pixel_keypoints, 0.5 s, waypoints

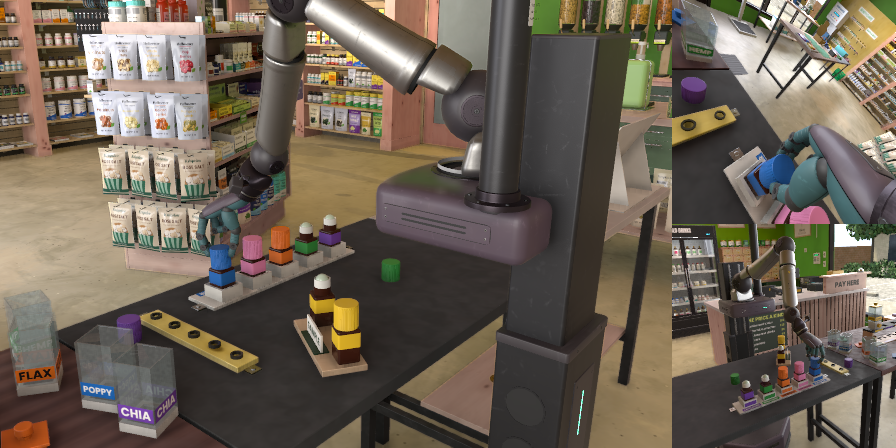R -246 55 1376, 0 95 30, -96 -9 28, 34, tips 14 21 124, 24 70 126, 5 70 125, -10 40 61, -21 39 55. Base. Camera 582, 0 -95 -30

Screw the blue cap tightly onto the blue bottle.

R382456499383542491387533507t505536487i498479494m500484494r500501496l500501496 B500500500
